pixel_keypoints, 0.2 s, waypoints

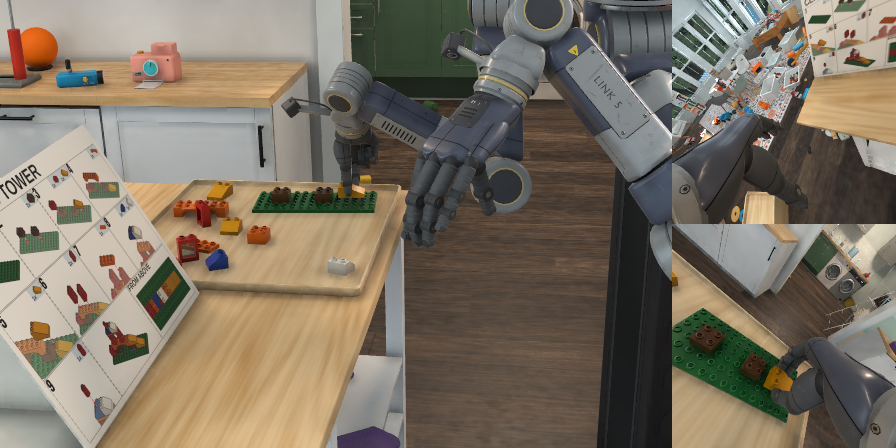R 24 -72 1796, 4 93 36, 11 -36 93, 25, tips 15 27 124, 24 67 126, 6 67 125, -10 43 56, -22 42 51. L 128 -7 1089, 3 94 35, 78 -24 57, 96, tips 15 12 123, 21 -106 124, 4 -106 125, -13 -107 122, -28 -104 102. Base. Camera 617, -4 -93 -36

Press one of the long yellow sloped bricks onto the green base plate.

R511349502512447505514439498t505537483i496478492m500480492r500500500l500500500 L614333500
